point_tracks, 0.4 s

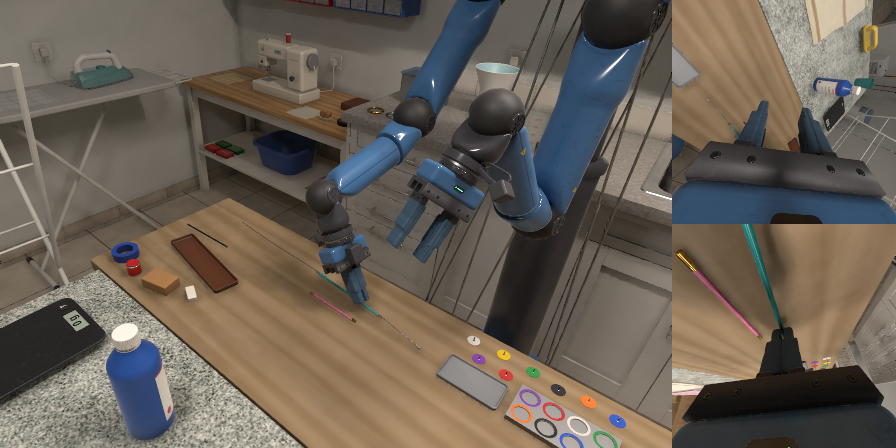R 50 153 948, 34 93 14, 72 -35 60, 4. L 111 32 675, -53 83 16, -81 -43 -41, 43. Camera 1517, 4 -84 -54
0: (339.8, 242.9, 0.932)
1: (354.9, 297.9, 0.941)
2: (362.7, 292.8, 0.956)
10: (454.1, 176.3, 0.655)
11: (392.7, 235.5, 0.662)
12: (423.9, 252.7, 0.687)

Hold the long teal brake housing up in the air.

0: (344.8, 214.3, 0.899)
1: (356.5, 272.9, 0.903)
2: (363.7, 269.6, 0.916)
10: (451.5, 177.9, 0.673)
11: (394.3, 237.4, 0.670)
12: (421.9, 252.5, 0.703)
